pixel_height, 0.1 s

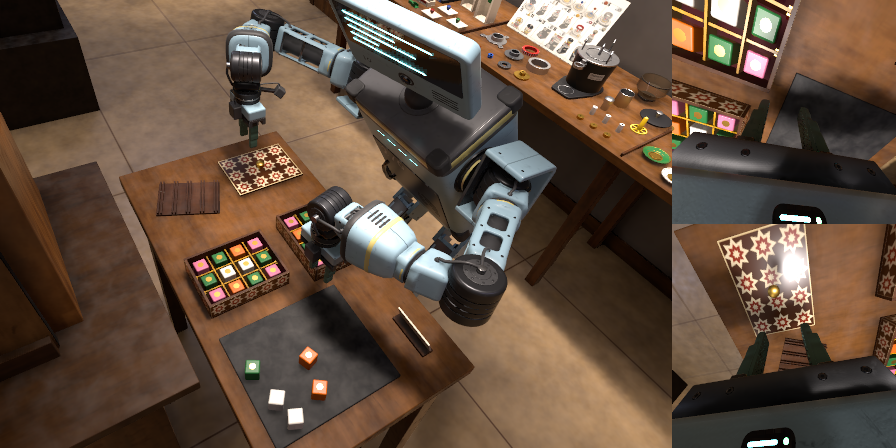R -147 820 1033, 0 100 0, 54 0 -84, 45. L 63 884 653, 0 100 1, 66 1 -75, 40. Base. Camera 968, 8 74 67, 99 -11 0

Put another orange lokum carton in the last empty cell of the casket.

R247136148 L317288082500494500500
